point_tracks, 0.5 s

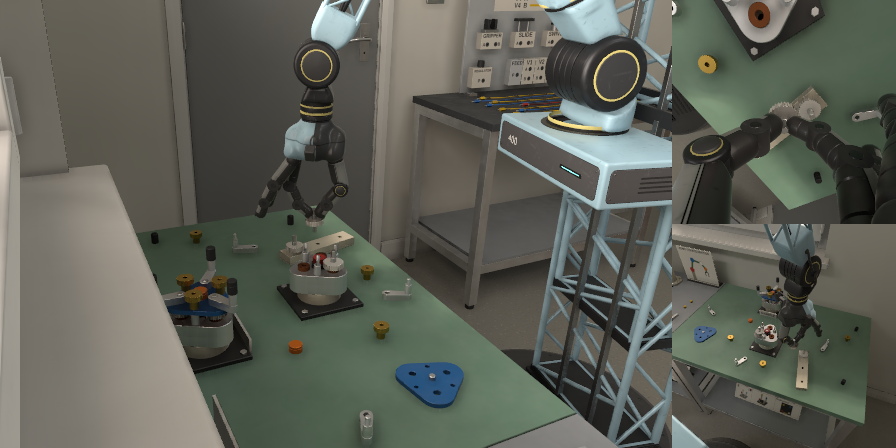R -42 -32 1177, -3 92 40, -99 -8 10, 1, tips 0 -13 175, 30 99 175, 0 12 177, -30 98 176. Base. Camera 562, 2 -92 -40
0: (314.6, 147.0, 1.129)
1: (318.8, 206.9, 1.176)
2: (307.9, 206.0, 1.178)
3: (0.000, -0.013, 0.175)
4: (0.030, 0.099, 0.175)
5: (0.000, 0.012, 0.177)
6: (-0.030, 0.098, 0.176)
base: (0.000, 0.000, 0.000)

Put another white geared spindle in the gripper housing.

0: (307.1, 141.4, 1.005)
1: (310.3, 207.8, 1.055)
2: (299.4, 208.9, 1.048)
3: (0.000, 0.005, 0.167)
4: (0.030, 0.096, 0.176)
5: (0.000, -0.019, 0.161)
6: (-0.030, 0.097, 0.175)
